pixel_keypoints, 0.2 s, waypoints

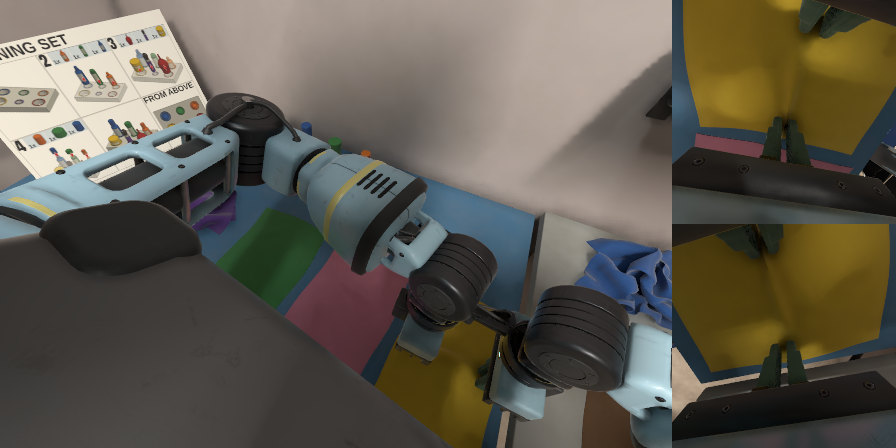R 226 232 440, 0 61 79, 48 -70 54, 10. L 126 184 477, 1 62 79, -48 69 -54, 8. Base. Head 36 52. Camera 483, 0 -62 -79

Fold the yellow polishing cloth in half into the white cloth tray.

R687698503645745499650712505 L593624506572680502579654507 B501500500 E500500
